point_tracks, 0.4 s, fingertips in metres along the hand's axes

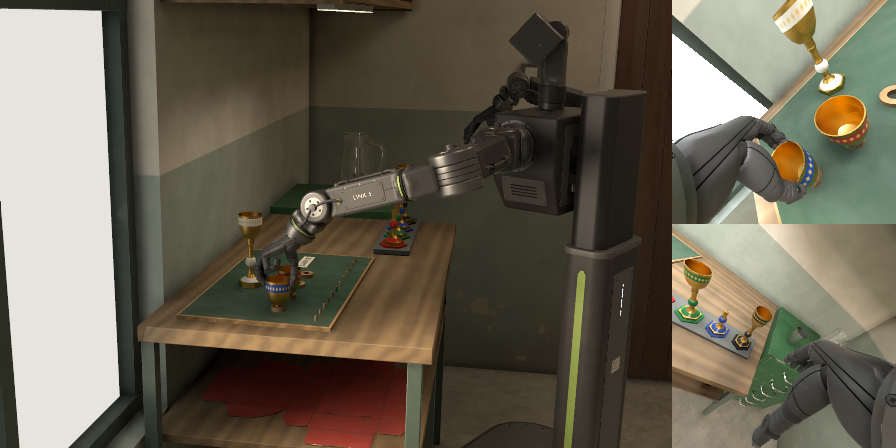R 445 -249 2641, -1 97 23, -90 -11 42, 81, tips 13 -10 103, 18 89 104, 3 90 105, -11 90 102, -24 88 86. L -125 123 1882, -2 97 23, 96 8 -26, 48, tips 12 -9 105, 20 -70 105, 5 -69 106, -8 -34 50, -18 -33 45. Base. Camera 1394, 1 -97 -23
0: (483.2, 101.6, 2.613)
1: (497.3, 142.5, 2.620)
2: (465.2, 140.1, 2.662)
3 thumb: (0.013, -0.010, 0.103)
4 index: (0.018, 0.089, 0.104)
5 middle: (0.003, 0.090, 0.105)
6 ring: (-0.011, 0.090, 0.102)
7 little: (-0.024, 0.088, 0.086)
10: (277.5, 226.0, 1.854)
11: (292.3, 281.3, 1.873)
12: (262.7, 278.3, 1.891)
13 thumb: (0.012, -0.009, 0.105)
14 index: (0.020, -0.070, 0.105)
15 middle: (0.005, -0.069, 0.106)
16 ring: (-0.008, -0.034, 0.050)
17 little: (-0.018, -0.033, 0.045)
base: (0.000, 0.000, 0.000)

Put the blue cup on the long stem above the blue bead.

10: (278.8, 195.8, 1.859)
11: (290.1, 251.0, 1.880)
12: (267.5, 248.9, 1.894)
13 thumb: (0.013, -0.021, 0.104)
14 index: (0.020, -0.064, 0.106)
15 middle: (0.005, -0.064, 0.105)
16 ring: (-0.009, -0.035, 0.049)
17 little: (-0.018, -0.034, 0.045)
